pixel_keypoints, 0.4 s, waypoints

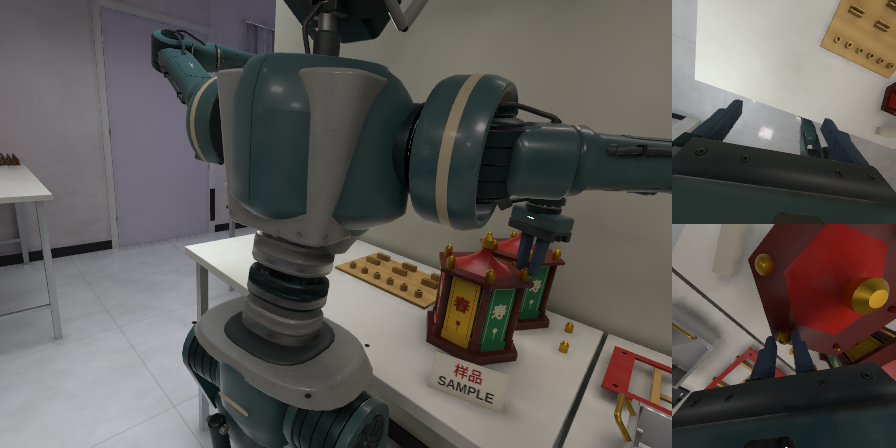R 399 90 730, -9 96 27, -27 -29 92, 22. L -141 -219 1028, -8 96 28, 81 22 -54, 110. Base. Camera 463, 9 -96 -27

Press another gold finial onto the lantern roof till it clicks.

R706465492695553507688548479 L453323500 B500500500
